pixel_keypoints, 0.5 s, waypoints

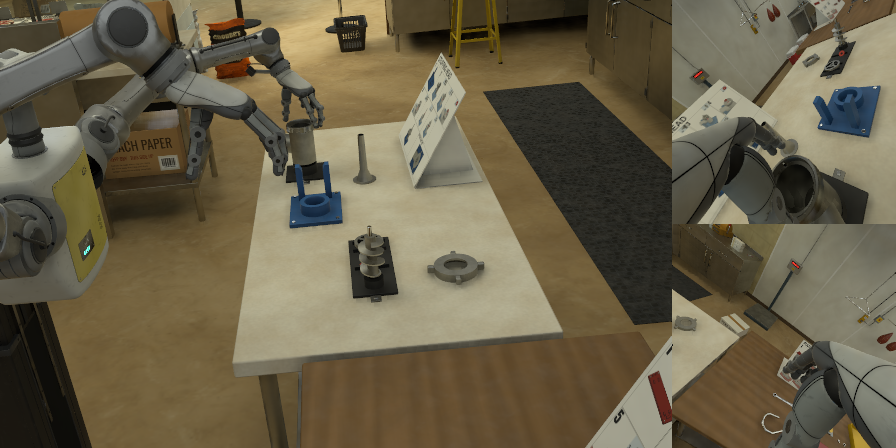R -142 -82 1092, 10 89 45, 100 -9 -3, 104, tips 9 -10 133, 25 112 135, 7 113 135, -11 113 131. L -104 -303 2276, 10 89 45, -83 -18 53, 104, tips 9 10 133, 26 -112 135, 6 -113 135, -11 -43 72. Base. Camera 1794, -10 -89 -45

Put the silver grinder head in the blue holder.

R385288500356417500442405500 L460299505448354505482360505t500500500r500500500 B500500500
